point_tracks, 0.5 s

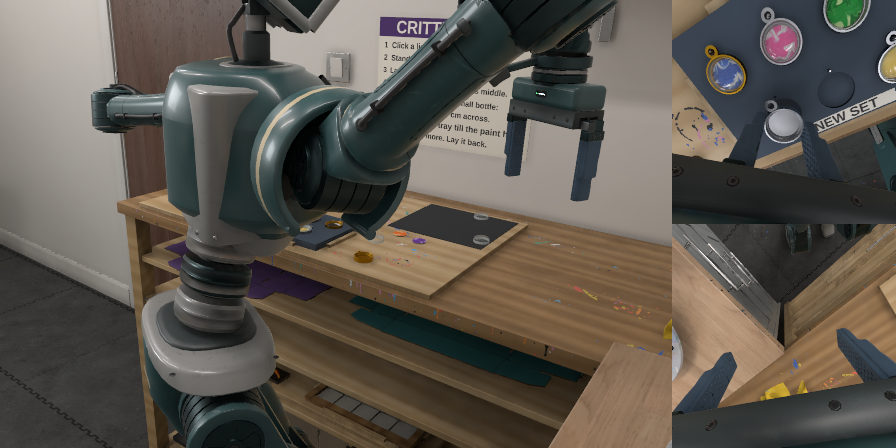R 266 -59 768, -2 94 34, -42 -31 85, 110. L -179 -49 1416, -2 94 34, 22 33 -92, 40. Base. Camera 500, 2 -94 -34
0: (557.2, 80.7, 0.728)
1: (582.8, 190.7, 0.713)
2: (509.8, 165.1, 0.824)
10: (257.6, 151.8, 1.375)
11: (260.1, 205.9, 1.388)
12: (257.5, 198.2, 1.443)
base: (0.000, 0.000, 0.000)

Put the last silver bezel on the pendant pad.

0: (557.2, 80.6, 0.728)
1: (582.8, 190.6, 0.713)
2: (509.8, 165.0, 0.824)
10: (257.7, 152.5, 1.375)
11: (259.9, 206.4, 1.389)
12: (258.2, 199.1, 1.441)
